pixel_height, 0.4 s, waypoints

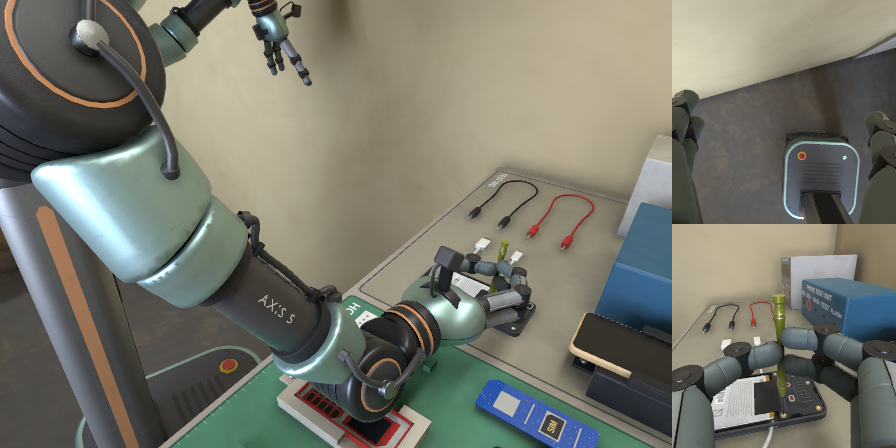R 198 319 430, 77 0 64, 64 -2 -77, 0, tips 0 -10 130, 12 6 131, -12 6 131. L -107 238 1104, 31 93 21, 55 0 -84, 126, tips 0 75 145, 12 -74 147, -12 -74 147. Base. Camera 398, 0 51 86, 100 0 0

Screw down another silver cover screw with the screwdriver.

R499272076500542501500t500516492i500482485m500481481 L290072161 B500500500
